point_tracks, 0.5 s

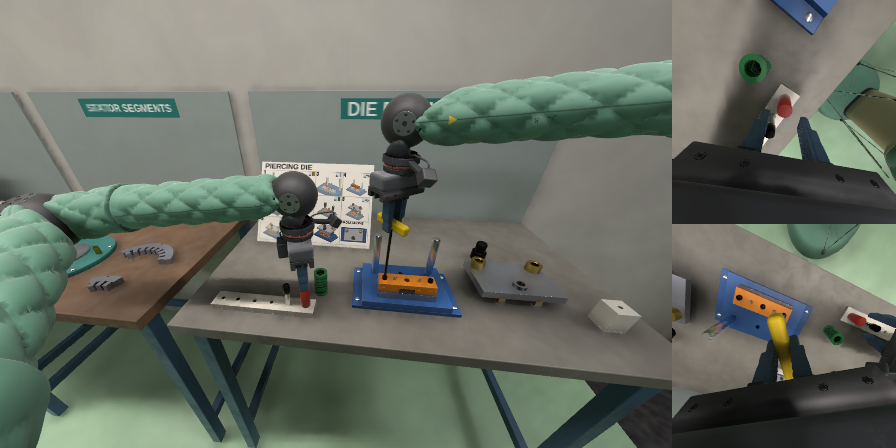R 123 2 495, 0 87 49, -88 24 -42, 17. L -78 128 522, 0 88 48, 24 47 -85, 40. Base. Camera 472, 0 -87 -49
0: (398.4, 170.2, 0.436)
1: (397.3, 221.9, 0.503)
2: (384.3, 225.9, 0.487)
10: (297.2, 234.0, 0.464)
11: (302.9, 287.0, 0.496)
12: (300.1, 269.6, 0.547)
base: (0.000, 0.000, 0.000)

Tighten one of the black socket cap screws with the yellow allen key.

0: (398.6, 169.7, 0.437)
1: (395.8, 223.4, 0.495)
2: (386.9, 223.7, 0.494)
